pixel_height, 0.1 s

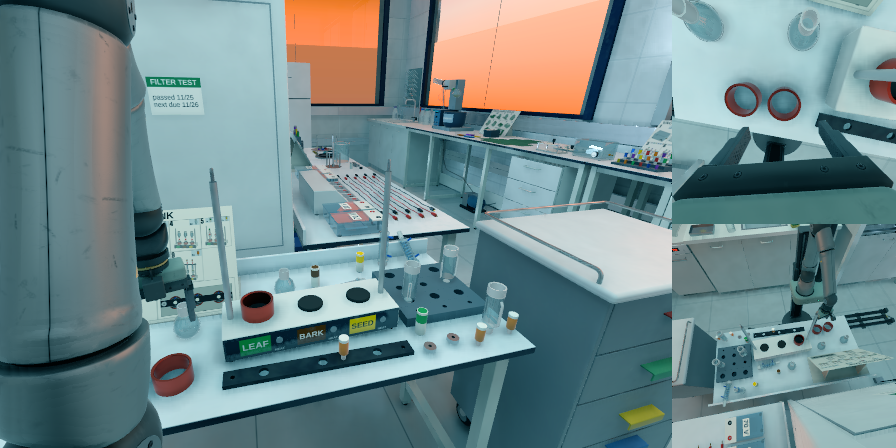R -333 413 525, -1 100 0, 85 1 53, 98. Base. Camera 569, 0 36 93, 100 -1 0

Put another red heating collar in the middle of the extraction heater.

R158324151500498500500
